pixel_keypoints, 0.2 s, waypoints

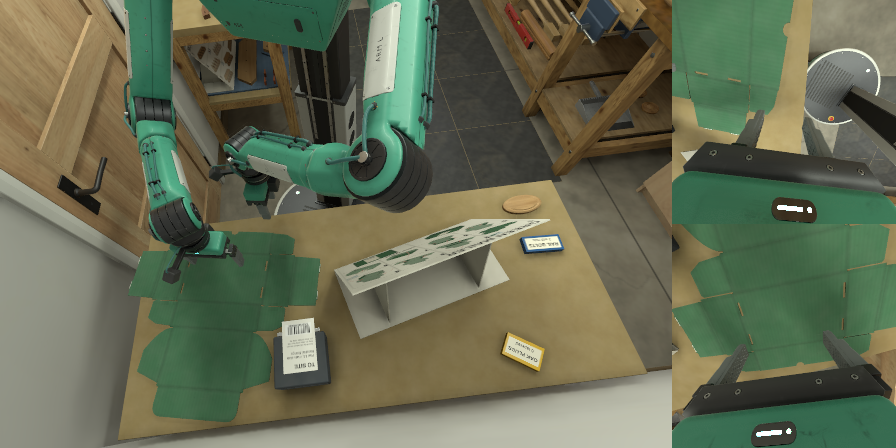R -294 89 825, 6 46 89, -100 -3 8, 110. L -179 -50 889, 5 53 85, 7 -85 53, 56. Base. Camera 876, -6 -46 -89

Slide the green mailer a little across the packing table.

R358524501405555501354552502 L419427500434454500428489501 B536471499
